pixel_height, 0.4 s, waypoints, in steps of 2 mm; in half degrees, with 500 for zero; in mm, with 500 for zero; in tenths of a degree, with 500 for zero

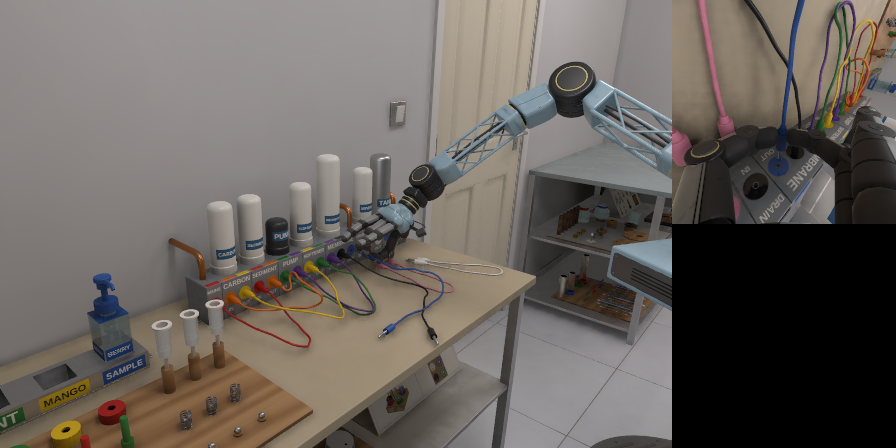R 93 563 1351, -63 68 -39, -46 -72 -52, 7, tips 0 -18 158, 30 102 174, 0 12 161, -30 92 177. Base. Camera 1415, 0 33 95, 100 0 0

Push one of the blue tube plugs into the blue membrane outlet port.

R366255426500501500493t500512493i500505497m500481488r500501500 B500500500
